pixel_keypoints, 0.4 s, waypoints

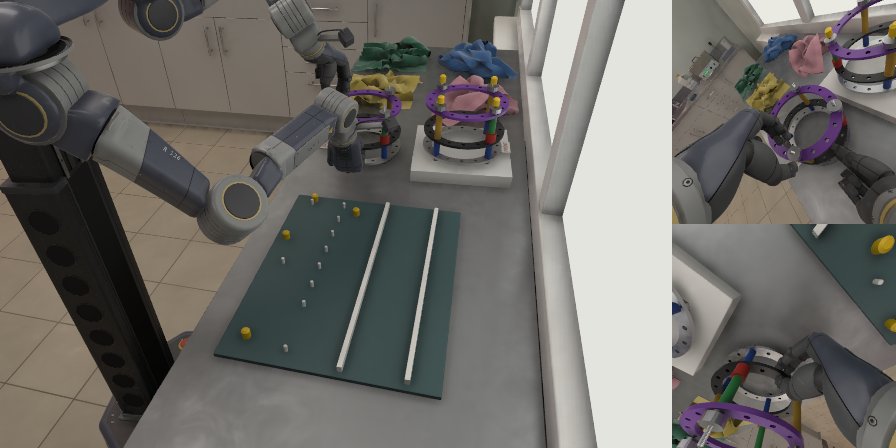R 53 -176 1176, 20 -34 92, -2 94 35, 0, tips 15 39 123, 23 54 125, 6 53 126, -10 43 56, -22 42 51. L -2 -285 1140, 5 79 61, -51 55 -66, 34, tips 15 -22 125, 24 -71 126, 6 -71 125, -10 -40 66, -22 -39 59. Base. Camera 641, -4 -79 -62

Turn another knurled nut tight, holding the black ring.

R513402500522379500522392500t501525489i499491497m498476482r500499500l500500500 L496245511494330513504317509t500500500i500500500m500500500r500501499l500500500 B500500500
